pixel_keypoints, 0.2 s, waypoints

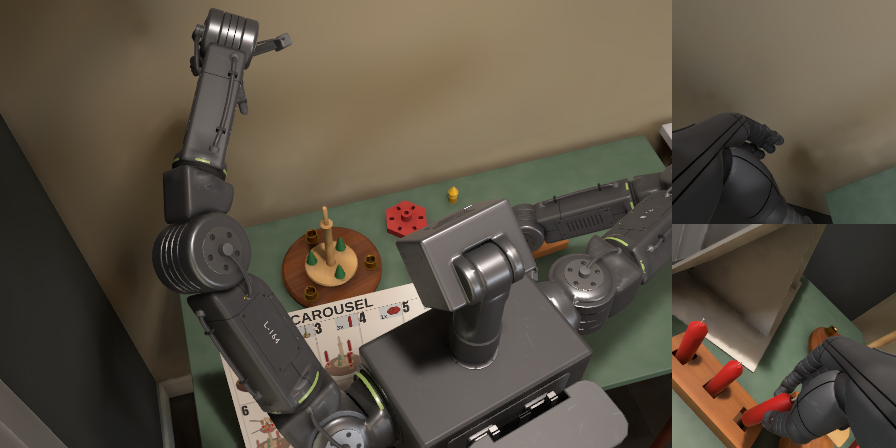R 263 136 1554, 7 59 81, -99 16 -4, 6, tips 13 26 105, 13 50 105, 6 37 55, -8 35 49, -18 34 44. L -166 -212 1226, 6 59 80, 48 69 -54, 81, tips 13 10 103, 18 -89 104, 3 -90 105, -11 -90 102, -24 -88 86. Base. Camera 1439, -6 -59 -80

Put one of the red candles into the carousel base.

R630531480631582481621585481t502513495i502487496m500501499r500500500l500500500 L380208500407327500382270500 B500500500
